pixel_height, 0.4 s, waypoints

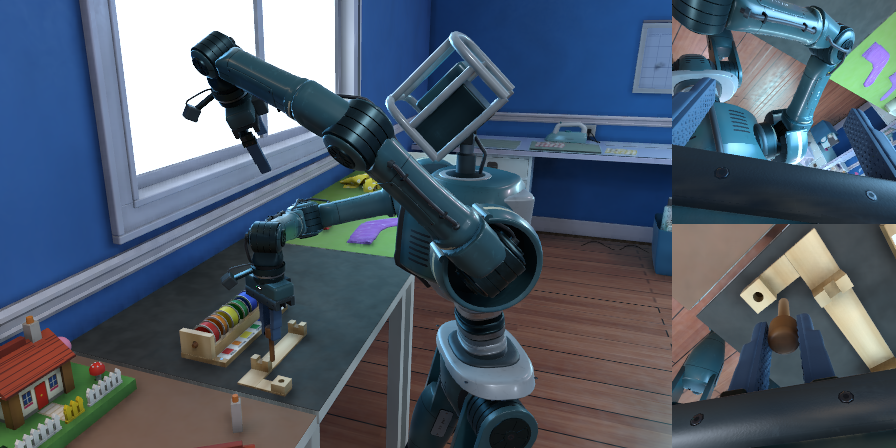R -140 566 1025, 0 100 -1, -66 0 75, 23. L -145 183 1059, 28 83 49, -15 -46 87, 110. Base. Camera 694, 0 31 95, 100 1 0

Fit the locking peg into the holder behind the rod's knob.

R269298159500500500477 L261146511500500501500 B499500500
